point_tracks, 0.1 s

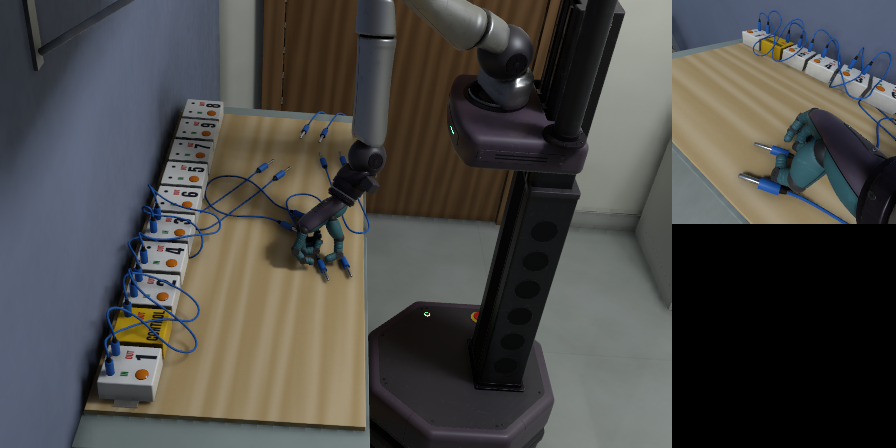R -33 82 1670, 5 97 23, -96 11 -26, 11, tips 18 29 107, 17 65 108, 6 44 74, -10 40 66, -21 39 60. Base. Camera 1111, 7 -79 -61
0: (315.2, 205.4, 1.643)
1: (325.7, 263.3, 1.674)
2: (310.8, 265.1, 1.666)
3: (0.018, 0.029, 0.107)
4: (0.017, 0.065, 0.108)
5: (0.006, 0.044, 0.074)
6: (-0.010, 0.040, 0.066)
7: (-0.021, 0.039, 0.060)
base: (0.000, 0.000, 0.000)

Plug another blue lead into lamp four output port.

0: (314.2, 208.2, 1.647)
1: (324.8, 265.9, 1.678)
2: (309.8, 267.7, 1.670)
5: (0.006, 0.043, 0.074)
6: (-0.010, 0.041, 0.066)
